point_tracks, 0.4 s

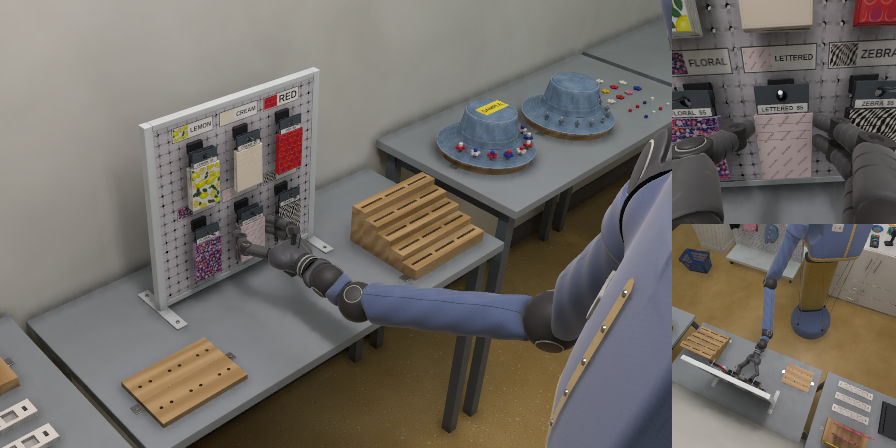R -197 17 2036, -68 -42 60, 72 -25 64, 73, tips 0 -49 177, 15 45 178, -15 49 178. Base. Camera 2076, 5 -83 -56
0: (286.0, 251.7, 1.964)
1: (238.9, 235.0, 2.006)
2: (268.9, 225.0, 2.066)
3: (0.000, -0.049, 0.177)
4: (0.015, 0.045, 0.178)
5: (-0.015, 0.049, 0.178)
base: (0.000, 0.000, 0.000)

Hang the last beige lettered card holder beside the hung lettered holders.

0: (284.7, 250.9, 1.969)
1: (240.3, 233.5, 2.015)
2: (265.5, 225.2, 2.066)
3: (0.000, -0.048, 0.177)
4: (0.015, 0.044, 0.178)
5: (-0.015, 0.048, 0.178)
